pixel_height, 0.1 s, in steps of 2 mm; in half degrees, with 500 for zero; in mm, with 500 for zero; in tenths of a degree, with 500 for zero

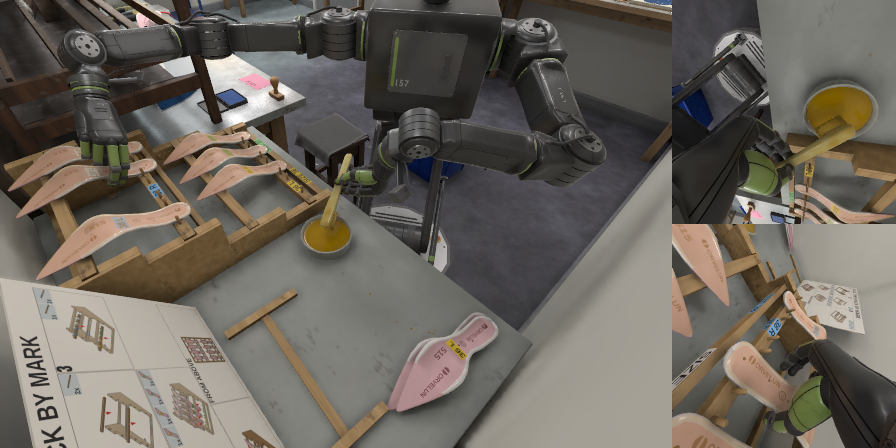R -472 431 539, -35 89 -29, 69 3 -73, 59, tips 15 10 125, 21 84 125, 4 84 125, -10 40 66, -21 39 60. L 6 474 542, -87 37 31, -45 -87 -23, 4, tips 15 -41 123, 22 -58 126, 4 -61 125, -14 -60 122, -28 -65 110. Base. Camera 1387, -1 75 67, 100 1 0

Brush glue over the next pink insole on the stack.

R110169478500500500501t500500500i500500500m500501500r500500501l501500500 L340182457500500500496t504482492i498514494m500500500r501504499l500500500 B500500500
